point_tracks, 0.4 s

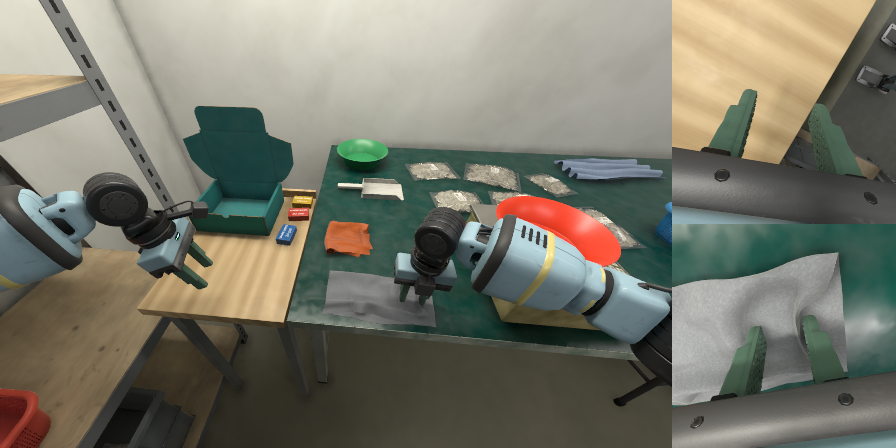R 177 170 564, -2 74 67, 99 13 -11, 33. L -282 102 516, 26 68 69, 18 66 -73, 46. Base. Head 5 42. Camera 517, 0 -74 -67
0: (425.3, 263.5, 0.484)
1: (399.8, 294.6, 0.567)
2: (423.1, 298.3, 0.561)
10: (158.8, 234.8, 0.434)
11: (198.3, 284.5, 0.492)
12: (205.1, 259.2, 0.540)
base: (0.000, 0.000, 0.000)
head: (0.086, 0.734)

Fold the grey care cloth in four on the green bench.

0: (427.3, 264.2, 0.485)
1: (398.7, 294.7, 0.569)
2: (428.6, 299.2, 0.561)
10: (158.9, 234.7, 0.434)
11: (198.5, 284.5, 0.493)
12: (205.2, 259.2, 0.541)
